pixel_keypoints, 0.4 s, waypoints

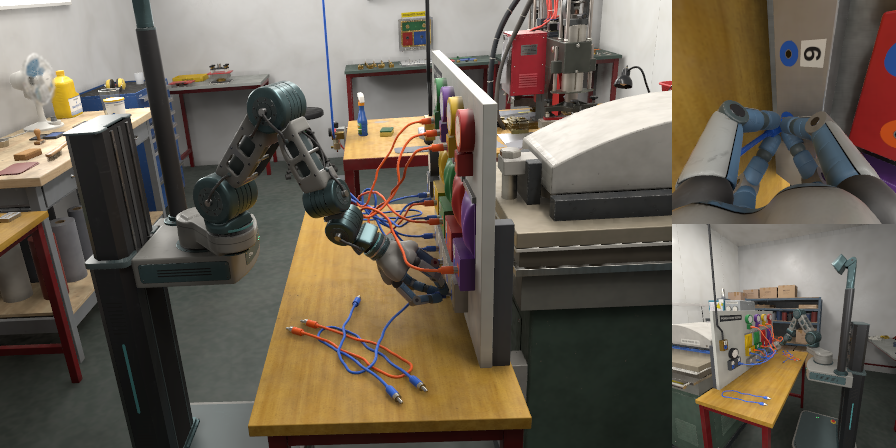R 230 146 1371, 81 56 17, 37 -27 -89, 9, tips 0 -19 154, 7 0 157, 0 9 157, -19 0 155. Base. Camera 1522, -7 -93 -36

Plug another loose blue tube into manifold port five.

R567554499608599496612596501t500529480i454500451m500453452r544500462 B500500500
